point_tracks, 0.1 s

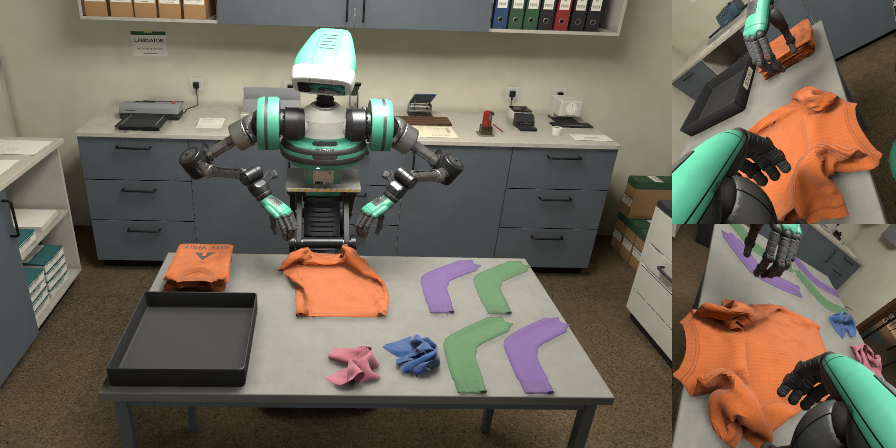R -179 31 1943, 1 90 43, 87 20 -45, 48, tips 15 15 124, 21 78 125, 4 78 126, -13 79 122, -28 81 109. L 113 26 1963, -9 90 43, 92 -10 38, 48, tips 15 -15 125, 21 -78 125, 4 -78 126, -13 -79 122, -28 -81 109. Base. Camera 1012, 3 -90 -44
0: (280.3, 199.5, 1.892)
1: (274.0, 230.0, 1.959)
2: (290.7, 234.1, 1.928)
3: (0.015, 0.015, 0.124)
4: (0.021, 0.078, 0.125)
5: (0.004, 0.078, 0.126)
6: (-0.013, 0.079, 0.122)
7: (-0.028, 0.081, 0.109)
10: (372.0, 198.5, 1.911)
11: (376.9, 229.5, 1.976)
12: (359.1, 231.5, 1.950)
13: (0.015, -0.015, 0.125)
14: (0.021, -0.078, 0.125)
15: (0.004, -0.078, 0.126)
16: (-0.013, -0.079, 0.122)
17: (-0.028, -0.081, 0.109)
base: (0.000, 0.000, 0.000)

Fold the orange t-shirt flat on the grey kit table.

0: (280.4, 203.9, 1.907)
1: (274.4, 234.8, 1.970)
2: (291.7, 237.8, 1.944)
5: (0.004, 0.077, 0.126)
6: (-0.013, 0.078, 0.122)
7: (-0.027, 0.081, 0.109)
10: (371.4, 203.0, 1.925)
11: (375.6, 234.5, 1.986)
12: (357.3, 235.0, 1.967)
13: (0.015, -0.016, 0.125)
